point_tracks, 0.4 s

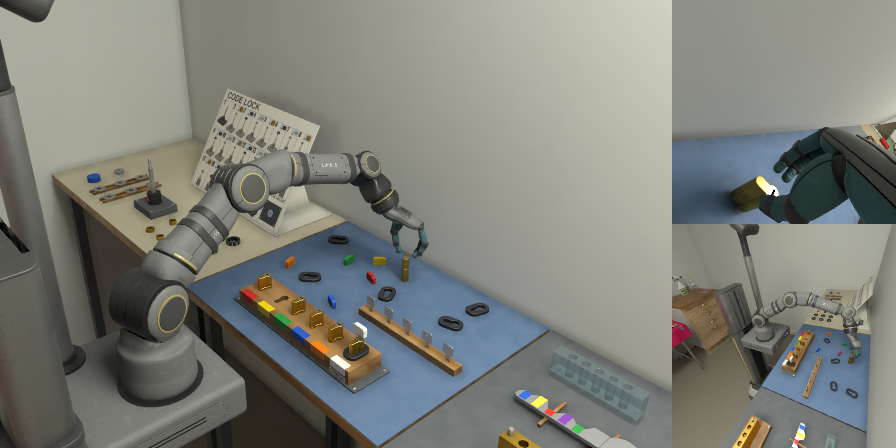R 160 58 1493, 0 88 47, 95 14 -27, 25, tips 13 21 104, 18 58 106, 3 58 105. Base. Camera 823, 1 -88 -47
0: (409.5, 200.6, 1.436)
1: (396.8, 247.2, 1.499)
2: (416.5, 250.3, 1.487)
3: (0.013, 0.021, 0.104)
4: (0.018, 0.058, 0.106)
5: (0.003, 0.058, 0.105)
base: (0.000, 0.000, 0.000)

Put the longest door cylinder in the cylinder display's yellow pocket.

0: (408.9, 209.1, 1.447)
1: (396.2, 255.2, 1.509)
2: (416.1, 258.3, 1.497)
5: (0.003, 0.059, 0.105)
